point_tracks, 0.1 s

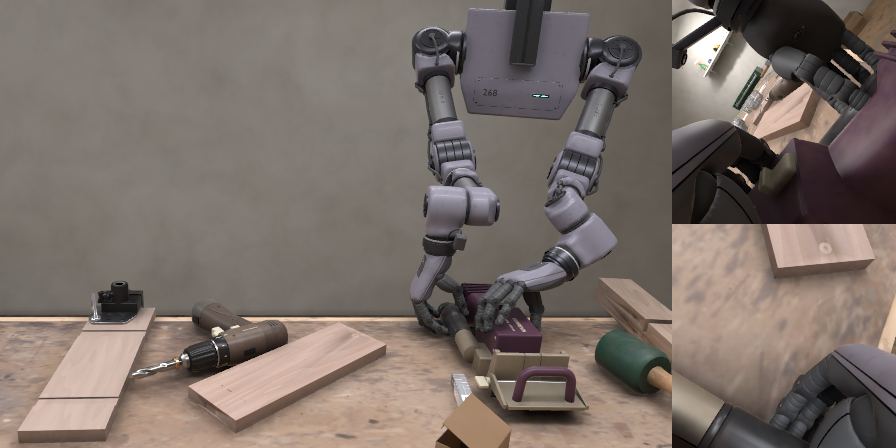R 218 186 1119, 56 81 17, -83 54 15, 31, tips -1 19 122, 22 65 125, 5 66 126, -13 68 121, -32 66 109. L 296 186 1034, -27 96 -9, 94 28 19, 72, tips 3 -5 123, 25 -92 125, 5 -92 126, -15 -96 122, -37 -91 108. Base. Camera 511, 6 -96 -28
0: (416.9, 270.7, 1.098)
1: (462.6, 314.8, 1.115)
2: (439.2, 328.7, 1.122)
3: (-0.001, 0.019, 0.122)
4: (0.022, 0.065, 0.125)
5: (0.005, 0.066, 0.126)
6: (-0.013, 0.068, 0.121)
7: (-0.032, 0.066, 0.109)
10: (521.9, 263.5, 1.045)
11: (528.3, 336.6, 1.043)
12: (481.5, 323.4, 1.025)
13: (0.003, -0.005, 0.123)
14: (0.025, -0.092, 0.125)
15: (0.005, -0.092, 0.126)
16: (-0.015, -0.096, 0.122)
17: (-0.037, -0.091, 0.108)
base: (0.000, 0.000, 0.000)

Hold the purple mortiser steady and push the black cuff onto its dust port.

0: (419.4, 270.3, 1.087)
1: (462.2, 317.6, 1.102)
2: (445.5, 327.7, 1.106)
3: (0.023, 0.083, 0.087)
4: (0.019, 0.035, 0.111)
5: (0.005, 0.048, 0.118)
6: (-0.012, 0.062, 0.119)
7: (-0.032, 0.062, 0.109)
10: (519.5, 265.3, 1.060)
11: (520.5, 336.4, 1.056)
12: (481.4, 324.3, 1.044)
13: (0.021, -0.070, 0.098)
14: (0.022, -0.061, 0.125)
15: (0.005, -0.076, 0.124)
16: (-0.015, -0.087, 0.123)
17: (-0.038, -0.092, 0.109)
base: (0.000, 0.000, -0.001)
